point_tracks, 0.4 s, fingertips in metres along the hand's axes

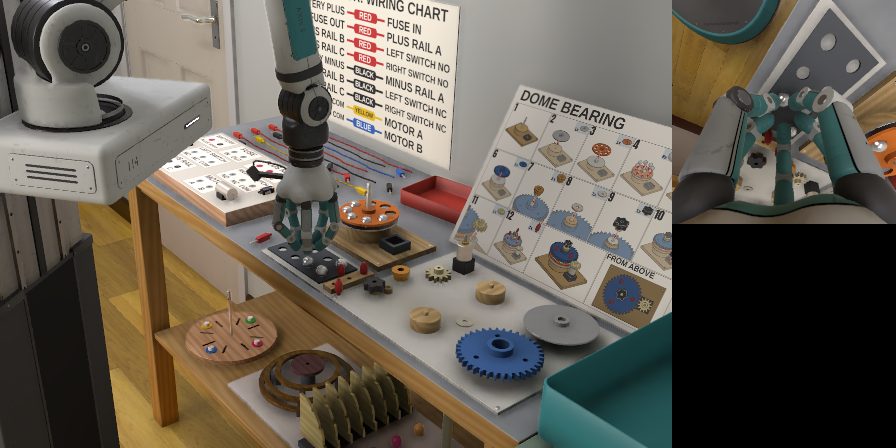R -50 31 1443, 0 91 42, 95 -13 29, 25, tips 0 -20 147, 20 -6 147, 12 17 147, -12 17 146, -19 -6 147. Base. Camera 682, 0 -91 -42
0: (305.6, 177.0, 1.393)
1: (294.4, 242.2, 1.436)
2: (319.0, 238.6, 1.449)
3 thumb: (0.000, -0.020, 0.147)
4 index: (0.020, -0.006, 0.147)
5 middle: (0.012, 0.017, 0.147)
6 ring: (-0.012, 0.017, 0.146)
7 little: (-0.019, -0.006, 0.147)
base: (0.000, 0.000, 0.000)

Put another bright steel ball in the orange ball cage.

0: (306.0, 195.0, 1.407)
1: (296.9, 258.7, 1.451)
2: (317.1, 255.7, 1.462)
3 thumb: (0.000, -0.015, 0.147)
4 index: (0.015, -0.005, 0.147)
5 middle: (0.009, 0.013, 0.147)
6 ring: (-0.009, 0.013, 0.146)
7 little: (-0.014, -0.005, 0.147)
